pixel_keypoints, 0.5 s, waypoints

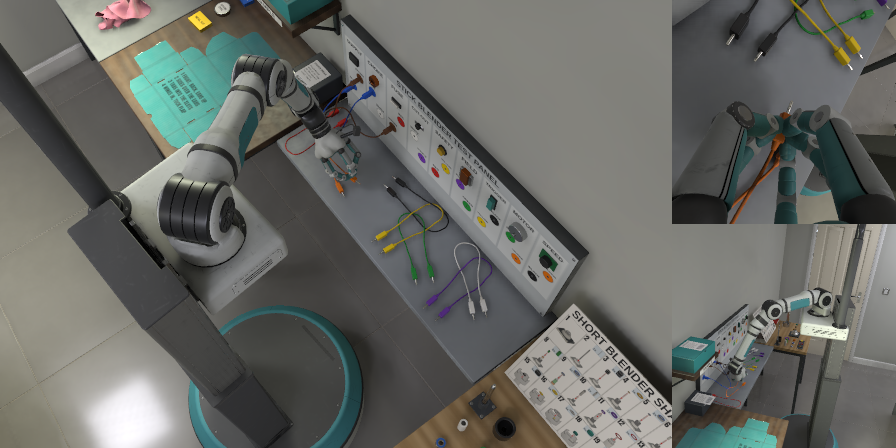R 40 -142 1912, 52 76 39, -83 55 2, 7, tips 0 -11 141, 8 -3 139, 5 7 140, -4 13 142, -12 -9 143. Base. Camera 1692, -7 -45 -89

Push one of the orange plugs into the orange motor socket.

R475344451504393450499399450t500513491i482506486m488484485r510476482l523515480 B500500500
